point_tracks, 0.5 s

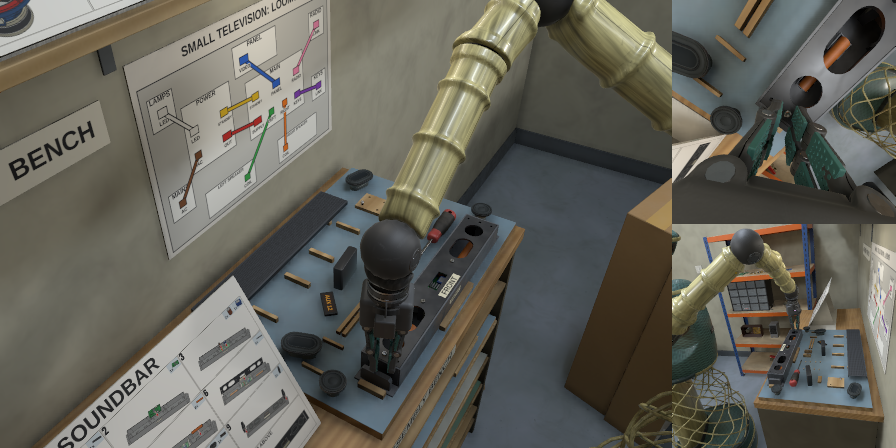R 80 217 1024, 1 78 62, 99 8 -11, 16. Base. Camera 897, -1 -78 -62
0: (386.0, 302.5, 0.949)
1: (371.9, 351.7, 1.026)
2: (393.6, 354.0, 1.022)
base: (0.000, 0.000, 0.000)

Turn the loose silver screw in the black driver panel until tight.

0: (388.4, 303.1, 0.950)
1: (375.1, 354.1, 1.024)
2: (394.9, 352.6, 1.026)
